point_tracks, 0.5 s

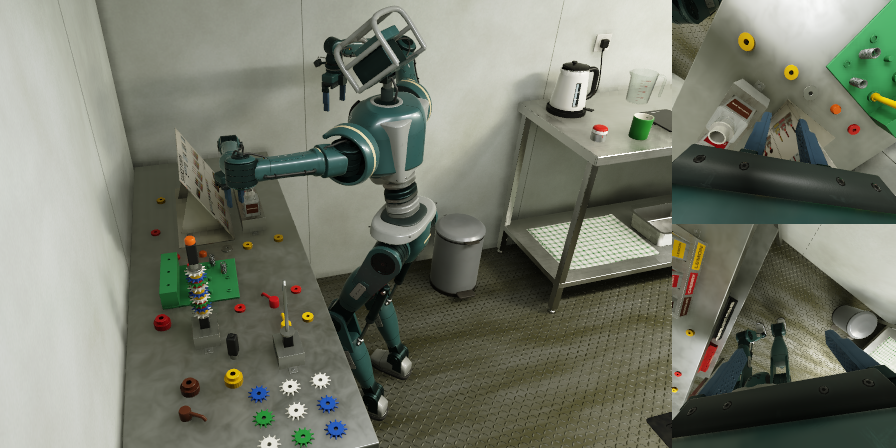R -5 -457 2125, 0 83 56, 49 -49 72, 110. L -339 -77 1905, 0 83 56, -74 38 -56, 35. Base. Camera 1157, 0 -83 -56
0: (333.5, 70.2, 2.058)
1: (324.9, 107.4, 2.078)
2: (341.9, 95.9, 2.172)
10: (230.9, 168.8, 1.838)
11: (227.6, 203.2, 1.889)
12: (241.3, 197.4, 1.920)
base: (0.000, 0.000, 0.000)

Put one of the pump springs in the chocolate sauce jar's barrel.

0: (333.5, 70.3, 2.058)
1: (325.0, 107.5, 2.078)
2: (341.9, 96.0, 2.172)
10: (219.8, 194.2, 1.747)
11: (217.3, 229.9, 1.797)
12: (230.8, 222.7, 1.831)
